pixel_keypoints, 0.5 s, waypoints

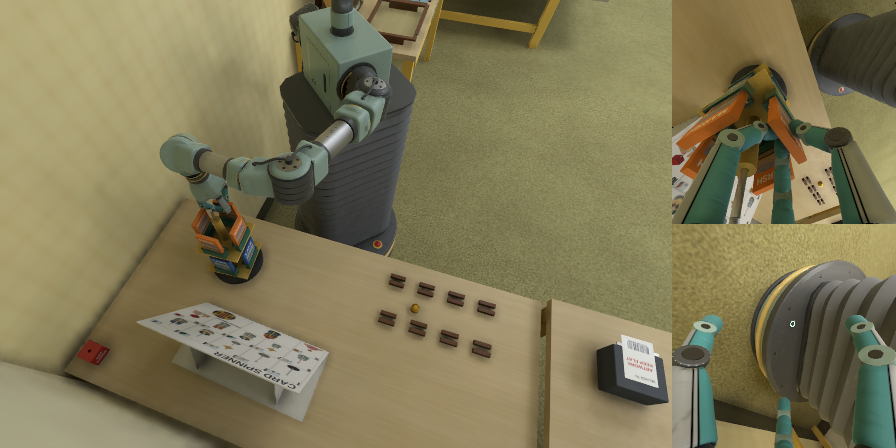R -18 -365 1903, 33 78 53, -3 57 -82, 142, tips 0 -82 147, 71 41 147, -71 41 147. L -327 -51 1022, 14 48 86, 24 -86 45, 9, tips 0 15 147, 9 -8 144, -9 -8 145. Base. Camera 1820, -1 -53 -85

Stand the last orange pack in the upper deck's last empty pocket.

R488368500m500500500 L374441507391472506388481510t500491496i497504498m503505497 B499500500
